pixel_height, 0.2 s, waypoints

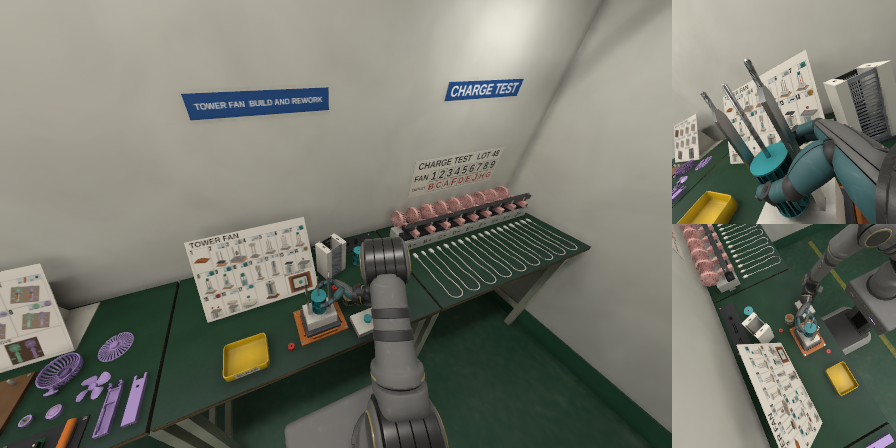R -53 639 448, -89 31 -34, -36 0 93, 48, tips 14 5 105, 21 65 105, 6 66 105. Base. Camera 776, 0 60 80, 100 0 0

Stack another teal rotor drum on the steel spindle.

R319296137500500500504t500499500i500503500m500503500 B500500500
